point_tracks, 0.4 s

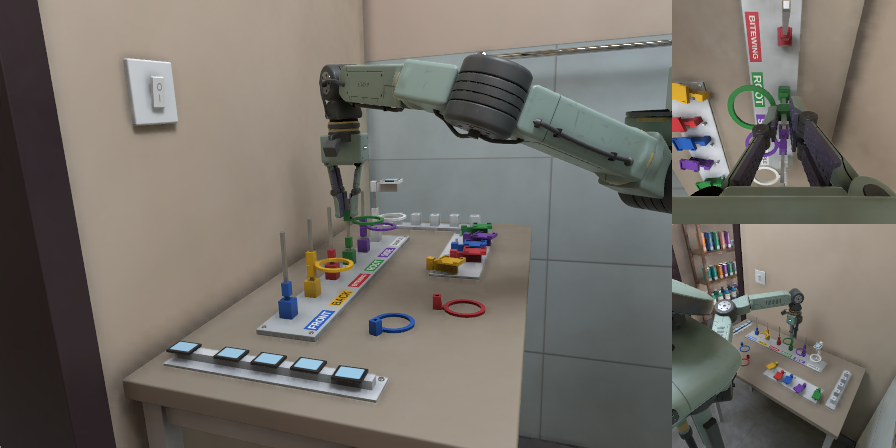R 23 -33 1012, 5 97 22, -93 -4 37, 13. Base. Camera 324, -5 -97 -22
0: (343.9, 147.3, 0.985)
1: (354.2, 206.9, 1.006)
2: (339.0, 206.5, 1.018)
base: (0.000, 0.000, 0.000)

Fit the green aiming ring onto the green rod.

0: (344.2, 165.6, 0.993)
1: (351.9, 224.3, 1.016)
2: (342.7, 224.0, 1.023)
